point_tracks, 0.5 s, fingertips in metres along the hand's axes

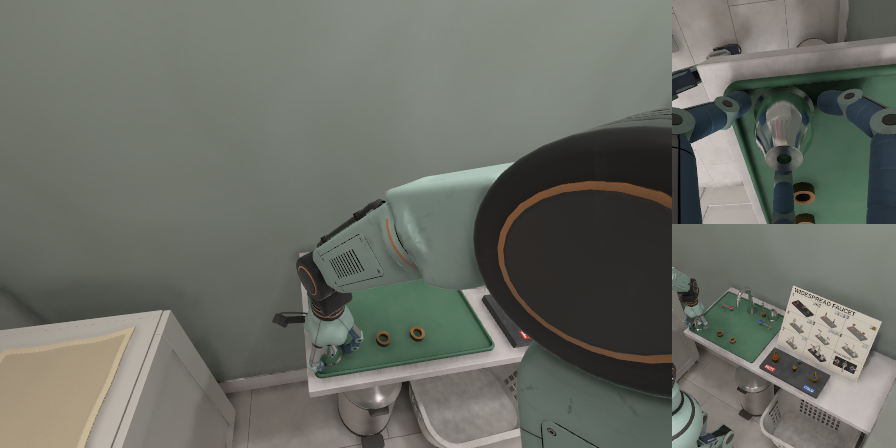R -14 265 591, 0 78 63, 46 -56 69, 62, tips 0 -39 147, 34 20 146, -34 19 147. Base. Camera 604, 0 -78 -63
0: (327.4, 315.8, 0.515)
1: (318.8, 365.2, 0.562)
2: (337.1, 331.6, 0.619)
3 thumb: (0.000, -0.039, 0.147)
4 index: (0.034, 0.020, 0.146)
5 middle: (-0.034, 0.019, 0.147)
base: (0.000, 0.000, 0.000)

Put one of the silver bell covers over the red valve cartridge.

0: (327.4, 315.6, 0.515)
1: (320.9, 361.1, 0.568)
2: (335.3, 334.8, 0.613)
3 thumb: (0.000, -0.030, 0.147)
4 index: (0.026, 0.015, 0.147)
5 middle: (-0.026, 0.015, 0.147)
